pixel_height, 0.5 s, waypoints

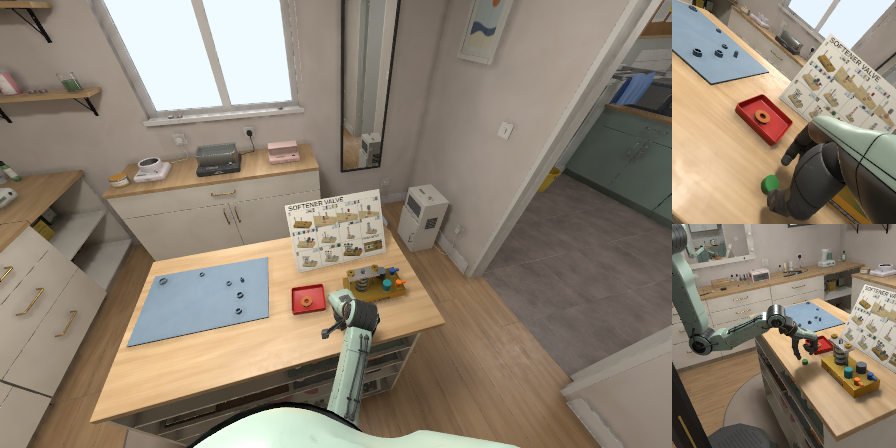R 1 809 408, 0 100 0, -33 0 95, 26, tips 19 25 149, 20 87 150, 8 53 90, -14 49 80. Camera 860, -1 67 75, 100 1 0

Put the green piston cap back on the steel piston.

R338322019500500500501t500500500i501499501m500500500r500500500
